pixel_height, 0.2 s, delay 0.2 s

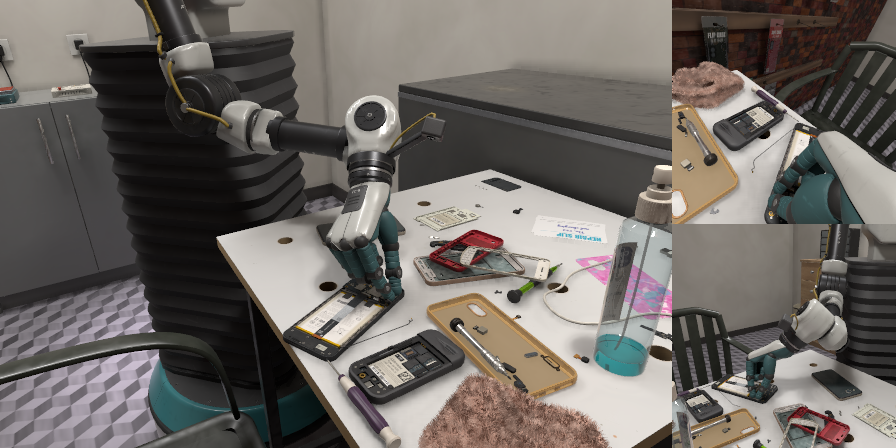R 51 333 523, 31 92 -24, -62 1 -78, 0, tips 17 38 125, 17 54 126, 7 44 63, -10 42 57, -22 41 51. Camera 353, -2 42 91, 100 5 0

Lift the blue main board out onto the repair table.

R391290017517500521500t501527488i504474486m500501499r500500500l500500500
